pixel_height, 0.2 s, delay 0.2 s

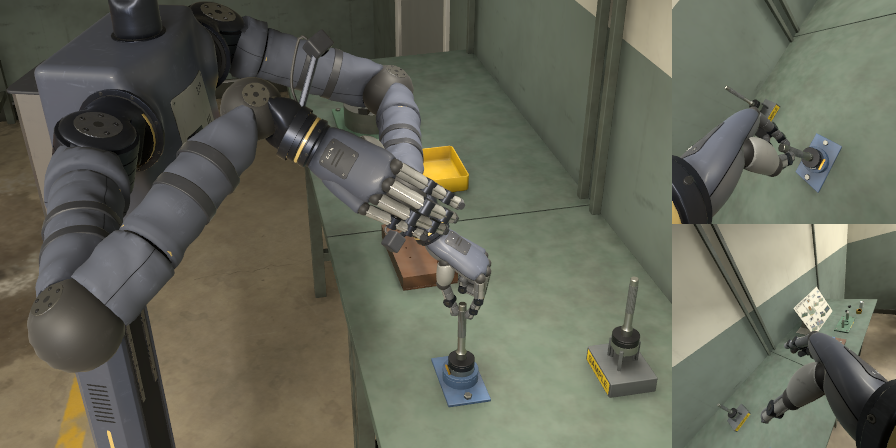R 78 516 909, 72 60 35, 46 -3 -89, 96, tips 15 -12 123, 21 106 124, 4 106 125, -13 107 122, -28 104 102. L 159 873 1132, 0 100 1, -92 -1 38, 1, tips 16 -35 124, 16 -58 126, 7 -44 64, -10 -41 57, -22 -41 52. Base. Camera 1023, -3 53 85, 100 5 0

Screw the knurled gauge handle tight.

R424187506 L461309149499586500499t501489497i502512496m500500500r499499499l500499499 B500500500
